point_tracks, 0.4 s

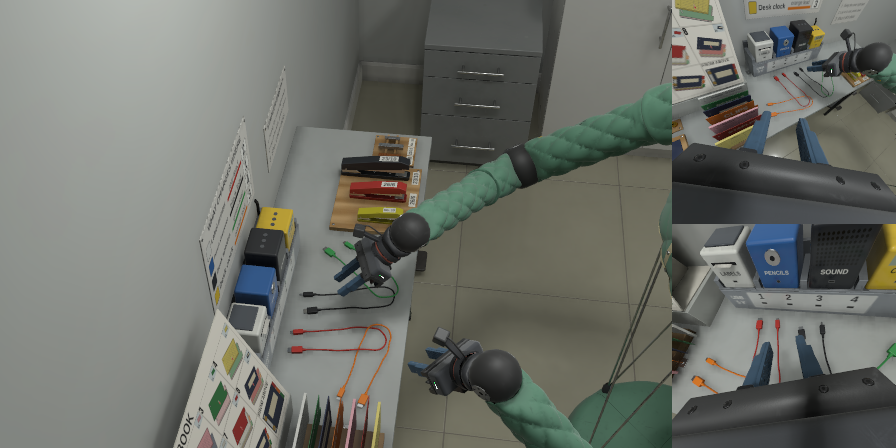R 14 138 2076, -72 57 39, -19 -71 68, 33. L 164 256 1701, -50 1 87, 75 -49 44, 36. Base. Camera 1724, -3 -69 -72
0: (379.7, 253.7, 2.029)
1: (343.3, 291.7, 2.058)
2: (338.8, 274.4, 2.094)
10: (462.0, 367.7, 1.597)
11: (433.1, 351.0, 1.713)
12: (411.7, 367.7, 1.689)
base: (0.000, 0.000, 0.000)

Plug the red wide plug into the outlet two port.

0: (349.5, 297.8, 2.009)
1: (312.4, 332.9, 2.045)
2: (310.7, 314.5, 2.082)
10: (461.8, 367.9, 1.597)
11: (432.9, 351.2, 1.713)
12: (411.5, 367.9, 1.689)
